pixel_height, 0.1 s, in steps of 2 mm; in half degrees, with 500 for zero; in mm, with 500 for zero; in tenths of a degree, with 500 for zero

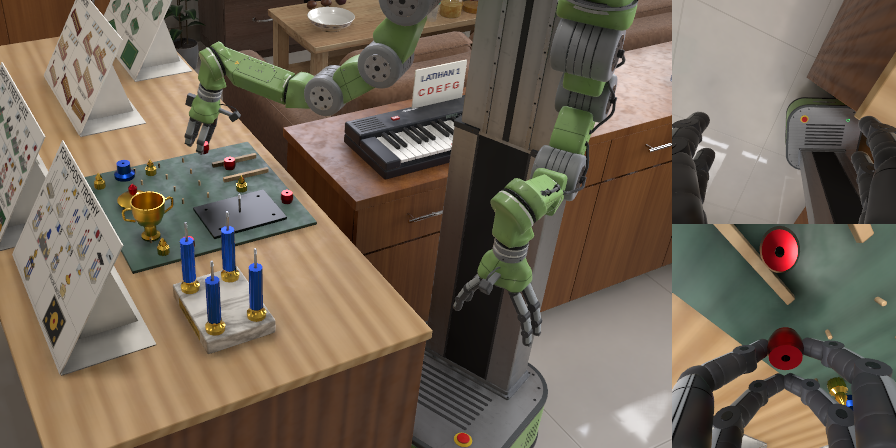R -319 1126 1937, -25 97 6, -21 0 -98, 24, tips 18 -18 146, 18 21 146, -18 5 146, -18 -5 146. L 346 1047 1196, 0 100 0, -78 0 63, 126, tips 18 74 147, 18 -74 147, -18 -74 147, -18 74 147. Base. Camera 1956, 2 58 82, 100 -4 0

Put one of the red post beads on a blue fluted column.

R193141428500493499485t500513495i500481493m500480489r500520489 L496316454500500500500 B500500500
